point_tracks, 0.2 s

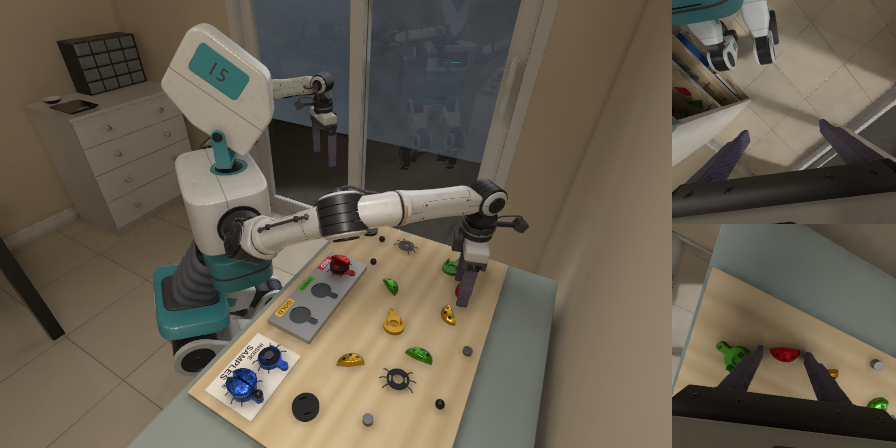R 303 156 889, 0 81 58, -23 57 -79, 76. L -43 -254 1360, 1 81 58, -42 -52 74, 128. Base. Camera 672, -1 -81 -58
0: (470.9, 249.5, 0.819)
1: (459.6, 274.4, 0.927)
2: (461.3, 302.4, 0.851)
10: (322.4, 122.9, 1.291)
11: (315.5, 147.0, 1.415)
12: (331.6, 162.5, 1.306)
base: (0.000, 0.000, 0.000)

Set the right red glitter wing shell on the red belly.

0: (470.8, 249.5, 0.819)
1: (459.9, 279.4, 0.912)
2: (460.9, 296.5, 0.866)
